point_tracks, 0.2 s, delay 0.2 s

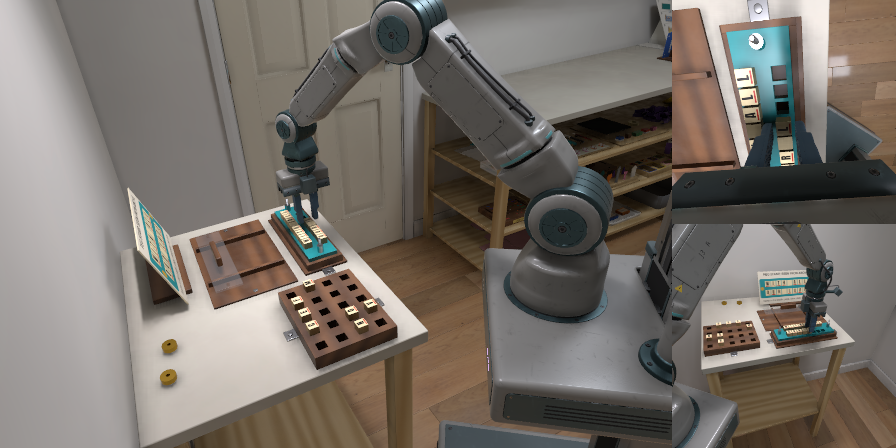R -68 -21 1135, 8 86 51, 91 -27 31, 26. Base. Camera 615, -8 -86 -51
0: (300.6, 167.8, 1.074)
1: (297.4, 216.8, 1.128)
2: (315.4, 211.7, 1.143)
base: (0.000, 0.000, 0.000)

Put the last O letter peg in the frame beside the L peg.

0: (305.4, 166.3, 1.008)
1: (301.7, 218.5, 1.062)
2: (320.7, 213.0, 1.076)
